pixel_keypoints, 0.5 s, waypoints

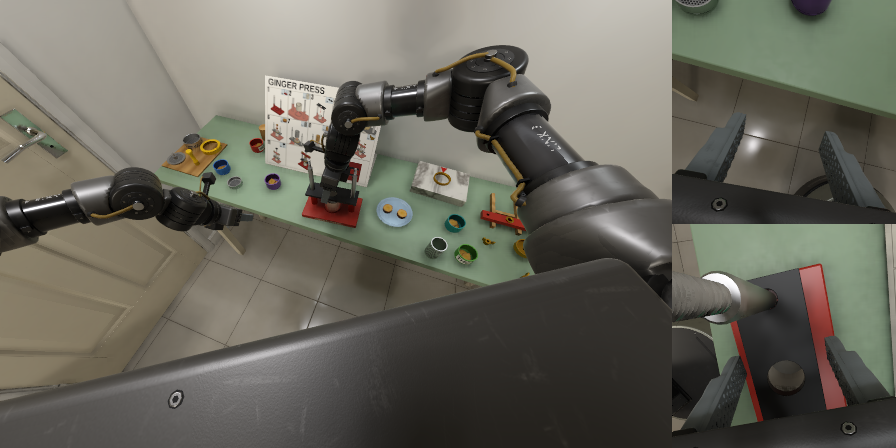R -25 -108 715, -20 47 86, 24 -83 50, 69. L -299 -29 689, 16 1 99, 95 25 -16, 65. Base. Camera 649, 0 -52 -85

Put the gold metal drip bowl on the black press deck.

R498378389 L375481500 B500500500
